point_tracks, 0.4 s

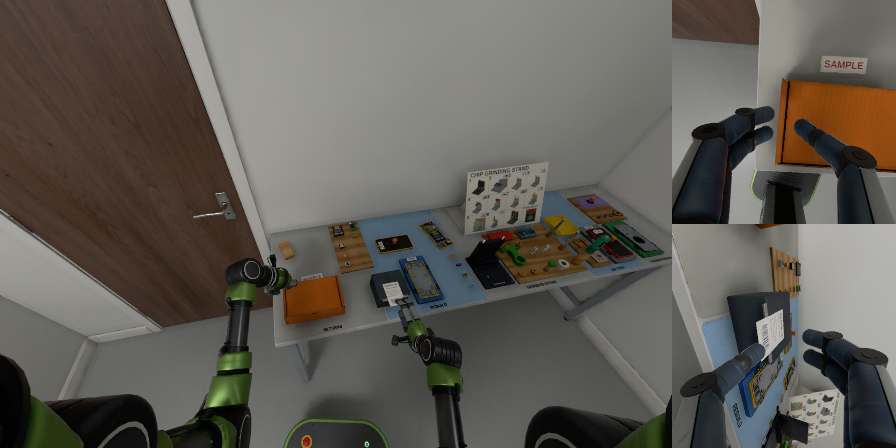R 221 284 850, -21 -44 88, -12 -88 -46, 38, tips 0 -28 145, 12 27 146, -12 27 146. L -192 227 891, -5 46 89, 98 -14 12, 20, tips 0 19 145, 12 -18 146, -12 -18 147. Base. Camera 943, 0 -68 -74
0: (418.1, 336.7, 0.745)
1: (400.4, 313.3, 0.864)
2: (400.4, 300.8, 0.837)
3: (0.000, -0.028, 0.145)
4: (0.012, 0.027, 0.146)
5: (-0.012, 0.027, 0.146)
10: (275.3, 278.3, 0.784)
11: (286.5, 286.4, 0.893)
12: (275.1, 288.3, 0.888)
13: (0.000, 0.019, 0.145)
14: (0.012, -0.018, 0.146)
15: (-0.012, -0.018, 0.147)
base: (0.000, 0.000, 0.000)

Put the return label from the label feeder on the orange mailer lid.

0: (418.5, 336.5, 0.750)
1: (401.3, 313.0, 0.869)
2: (402.1, 300.7, 0.843)
3: (0.000, -0.027, 0.145)
4: (0.012, 0.025, 0.146)
5: (-0.012, 0.026, 0.146)
10: (275.3, 278.3, 0.784)
11: (286.4, 286.4, 0.893)
12: (275.1, 288.3, 0.888)
14: (0.012, -0.019, 0.146)
